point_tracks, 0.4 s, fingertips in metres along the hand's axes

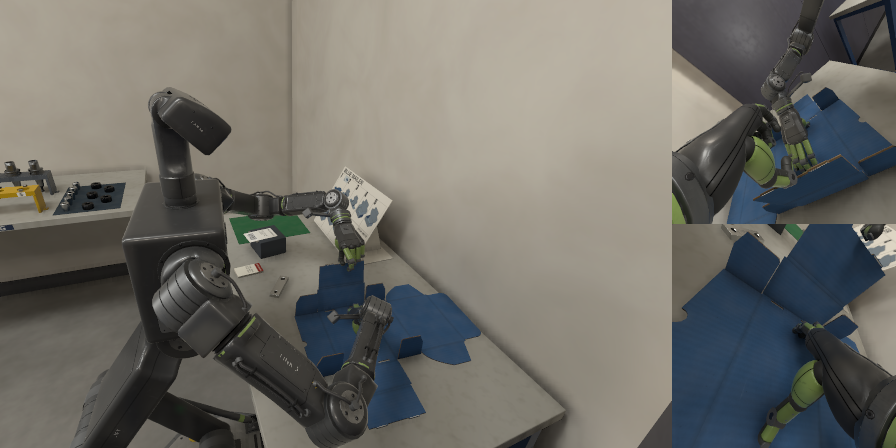R 59 338 1046, -5 88 47, -14 -47 87, 96, tips 15 -36 106, 21 130 107, 4 131 108, -13 130 105, -31 124 84. L 30 137 1057, 5 98 18, -31 -16 94, 26, tips 15 -20 105, 16 -78 107, 6 -43 74, -10 -39 65, -22 -39 60. Base. Camera 1569, 5 -89 -45
0: (358.0, 306.0, 0.990)
1: (358.7, 352.7, 0.995)
2: (351.3, 323.1, 1.096)
3 thumb: (0.015, -0.036, 0.106)
4 index: (0.021, 0.130, 0.107)
5 middle: (0.004, 0.131, 0.108)
6 ring: (-0.013, 0.130, 0.105)
7 little: (-0.031, 0.124, 0.084)
10: (343.1, 229.6, 1.035)
11: (342.4, 266.8, 1.078)
12: (347.6, 271.0, 1.035)
13 thumb: (0.015, -0.020, 0.105)
14 index: (0.016, -0.078, 0.107)
15 middle: (0.006, -0.043, 0.074)
16 ring: (-0.010, -0.039, 0.065)
17 little: (-0.022, -0.039, 0.060)
base: (0.000, 0.000, 0.000)

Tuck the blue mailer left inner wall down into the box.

0: (357.1, 310.2, 0.998)
1: (357.7, 357.5, 0.996)
2: (350.3, 329.1, 1.100)
3 thumb: (0.015, -0.036, 0.107)
5 middle: (0.002, 0.126, 0.112)
6 ring: (-0.013, 0.131, 0.105)
7 little: (-0.031, 0.125, 0.083)
10: (315.9, 229.9, 1.011)
11: (316.0, 267.9, 1.055)
12: (320.8, 272.5, 1.009)
13 thumb: (0.016, -0.016, 0.106)
14 index: (0.015, -0.078, 0.108)
16 ring: (-0.010, -0.040, 0.066)
17 little: (-0.021, -0.039, 0.060)
